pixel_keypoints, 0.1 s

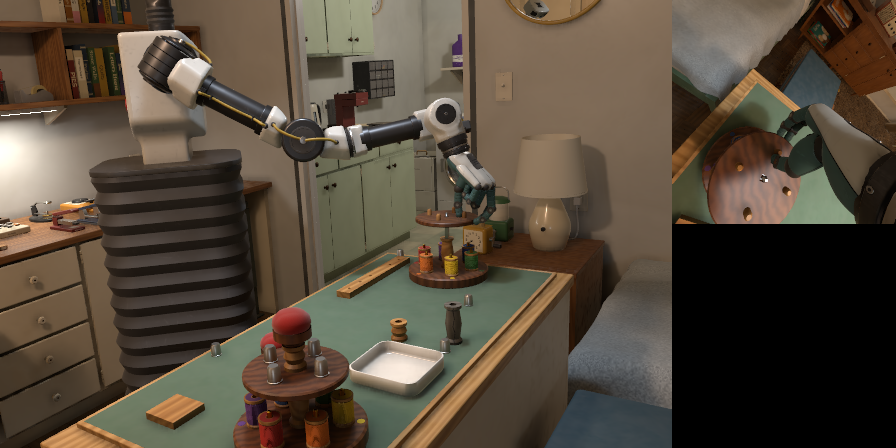R 293 -20 1351, -15 92 35, 82 32 -47, 29, tips 15 25 125, 24 69 125, 6 69 125, -11 43 56, -22 42 50. Base. Camera 479, -7 -97 -24

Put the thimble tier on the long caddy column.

R644411501624485499639492504t501512497i499495499m500494498r500500500l500500500 B500500500
